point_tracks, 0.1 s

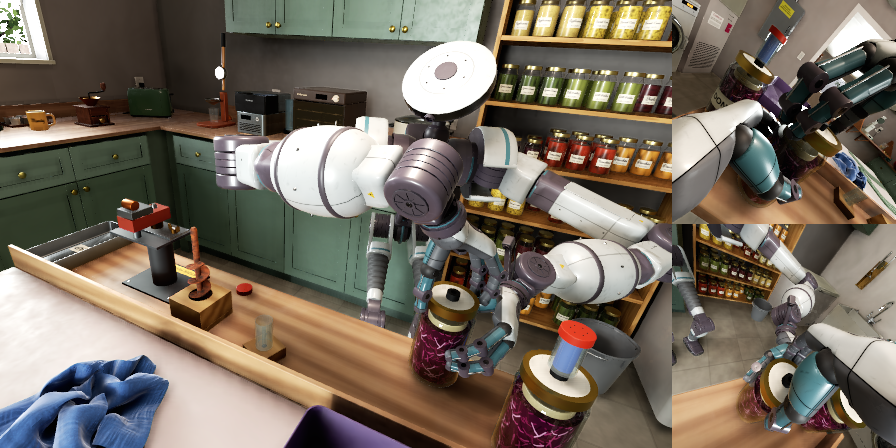R 200 125 609, -6 91 41, 93 -9 35, 100, tips 21 -2 153, 29 118 154, 6 118 154. L 198 201 643, -96 26 3, -9 -44 90, 86, tips 21 -5 153, 28 -112 155, 5 -112 155. Camera 532, 7 -91 -41
0: (465.7, 233.2, 0.560)
1: (421.2, 301.3, 0.588)
2: (478.0, 289.8, 0.630)
3: (0.021, -0.002, 0.153)
4: (0.029, 0.118, 0.154)
5: (0.006, 0.118, 0.154)
10: (507.9, 316.6, 0.640)
11: (433.7, 313.8, 0.691)
12: (455.2, 355.8, 0.596)
13: (0.021, -0.005, 0.153)
14: (0.028, -0.112, 0.155)
15: (0.005, -0.112, 0.155)

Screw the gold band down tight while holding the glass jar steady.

0: (465.8, 232.2, 0.561)
1: (421.6, 300.2, 0.589)
2: (477.9, 289.0, 0.631)
3: (0.021, -0.001, 0.153)
4: (0.029, 0.117, 0.154)
10: (508.5, 314.7, 0.639)
11: (435.5, 314.9, 0.684)
12: (454.2, 350.7, 0.601)
13: (0.029, -0.046, 0.148)
14: (0.029, -0.085, 0.153)
15: (0.006, -0.098, 0.153)
